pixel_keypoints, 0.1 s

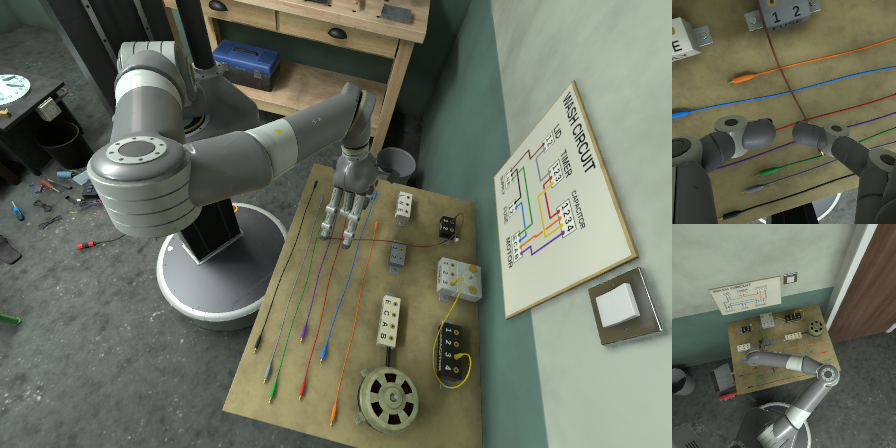R 65 -34 808, 11 69 71, -53 65 -55, 14, tips 0 -20 158, 30 123 159, 0 18 160, -30 125 157. Base. Camera 760, 11 -53 -84

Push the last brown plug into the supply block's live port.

R507441500509483510503496510t500500500i500502498m500500500r500500500 B500500500
